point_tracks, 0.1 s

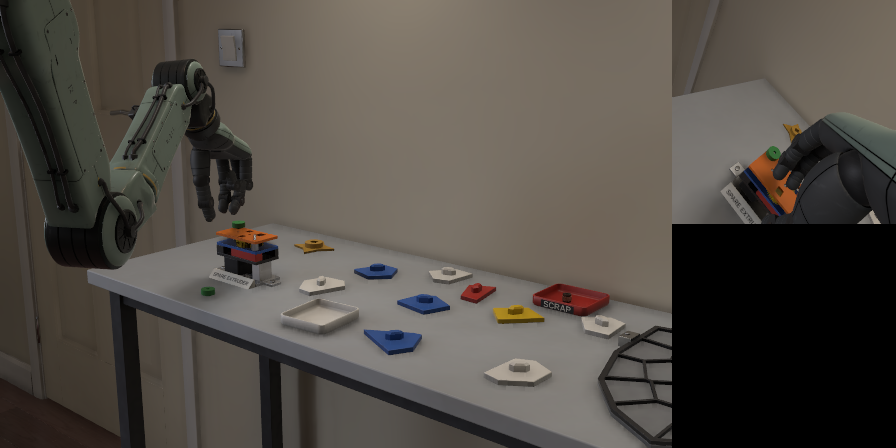R -206 -30 1601, 2 97 24, 44 -23 87, 39, tips 19 27 149, 30 85 150, 8 85 150, -14 48 80. Camera 499, -1 -97 -24
0: (214.9, 138.8, 1.572)
1: (208.8, 209.8, 1.575)
2: (227.2, 202.8, 1.627)
3: (0.019, 0.027, 0.149)
4: (0.030, 0.085, 0.150)
5: (0.008, 0.085, 0.150)
6: (-0.014, 0.048, 0.080)

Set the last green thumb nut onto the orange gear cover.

0: (212.1, 140.5, 1.559)
1: (208.4, 212.3, 1.560)
2: (222.1, 204.8, 1.615)
